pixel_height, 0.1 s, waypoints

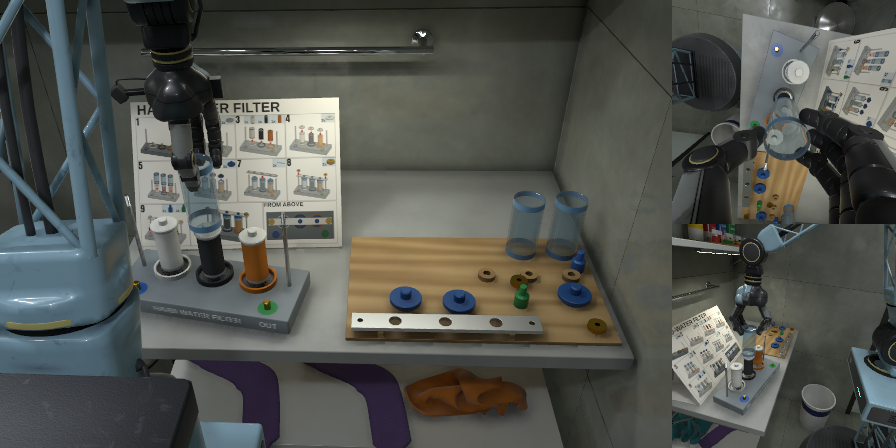R -246 508 889, 1 100 2, -5 -2 100, 52, tips 0 -35 175, 30 28 177, 0 40 179, -30 26 176. Base. Camera 780, -2 58 82, 100 3 0

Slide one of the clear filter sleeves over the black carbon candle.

R195173258501500501486t500511497i500499501m500485498r500500500 B500500500
